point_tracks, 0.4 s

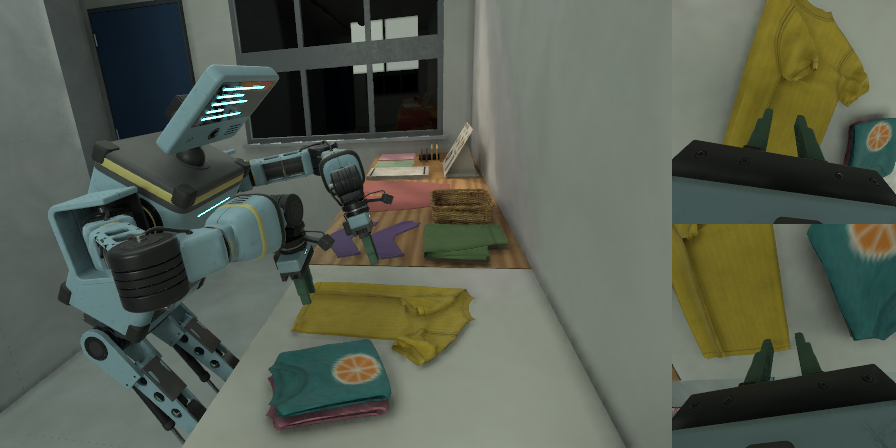R -63 156 945, 23 88 41, -16 45 -88, 31. L 97 88 1082, 34 94 7, -13 12 -98, 31. Base. Camera 556, -7 -95 -31
0: (292.1, 246.8, 0.896)
1: (309.3, 285.8, 0.968)
2: (304.4, 299.4, 0.923)
10: (357.3, 213.2, 1.074)
11: (372.3, 259.0, 1.057)
12: (373.3, 255.1, 1.107)
base: (0.000, 0.000, 0.000)

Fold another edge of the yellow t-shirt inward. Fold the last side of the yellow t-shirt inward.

0: (303.0, 254.9, 0.851)
1: (322.7, 296.1, 0.919)
2: (319.2, 310.6, 0.871)
10: (342.6, 215.3, 1.068)
11: (352.8, 262.9, 1.058)
12: (355.5, 257.2, 1.111)
